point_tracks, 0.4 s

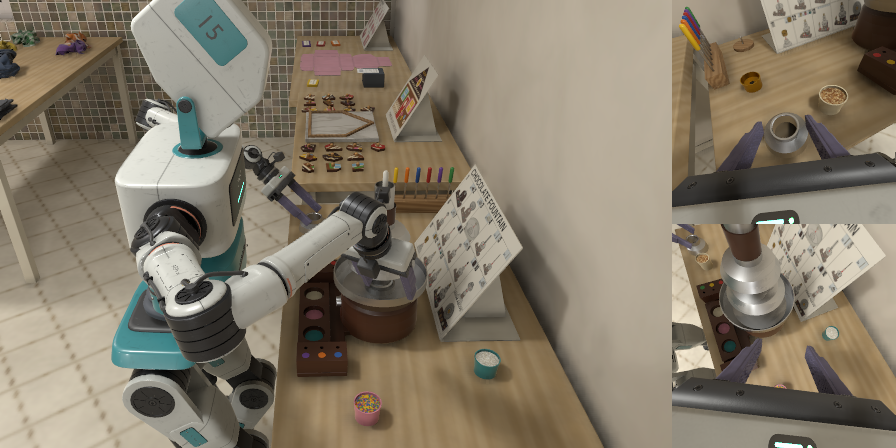R 105 120 1083, 24 52 82, 87 25 -42, 80. L -76 -31 1729, 73 68 13, -31 49 -81, 78. Base. Camera 910, 0 -86 -51
0: (377.4, 255.4, 0.985)
1: (365.5, 276.7, 1.104)
2: (412.2, 291.9, 1.062)
10: (282.6, 187.0, 1.714)
11: (305.3, 220.9, 1.690)
12: (316.1, 205.9, 1.769)
base: (0.000, 0.000, 0.000)

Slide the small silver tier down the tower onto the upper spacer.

0: (377.4, 255.2, 0.984)
1: (365.5, 276.5, 1.104)
2: (412.3, 291.6, 1.062)
10: (283.3, 187.7, 1.713)
11: (306.1, 221.5, 1.690)
12: (316.8, 206.5, 1.769)
